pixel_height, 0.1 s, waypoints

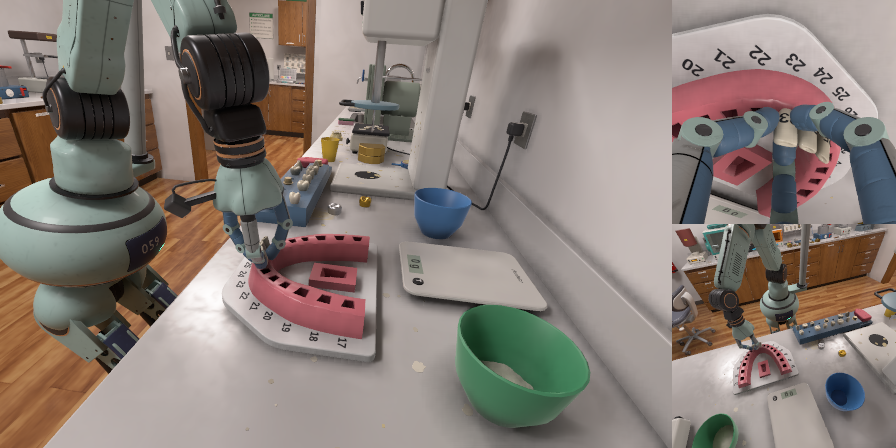R -95 263 425, 10 99 10, -12 -9 99, 10, tips 0 -12 146, 12 7 146, -12 7 146. Base. Camera 326, 3 43 90, 100 -7 0

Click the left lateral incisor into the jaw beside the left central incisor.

R260253064499499501490t500504498i494497497m505497497 B500500500
